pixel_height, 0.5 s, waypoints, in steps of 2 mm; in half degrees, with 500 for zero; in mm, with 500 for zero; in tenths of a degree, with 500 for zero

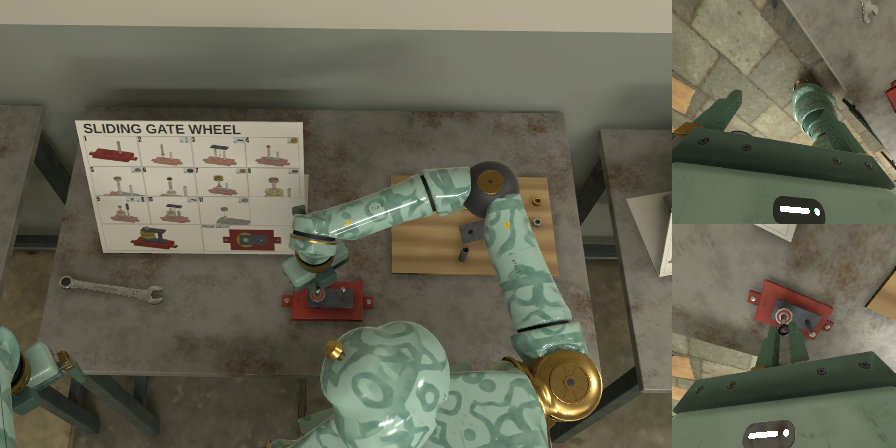R -40 1279 511, -1 100 0, 84 1 55, 14. L -441 1081 251, 0 100 0, 84 0 54, 110. Base. Camera 2222, 0 90 44, 100 0 0

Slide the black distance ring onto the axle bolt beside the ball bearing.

R316283467500500500486 L040395571 B500500500
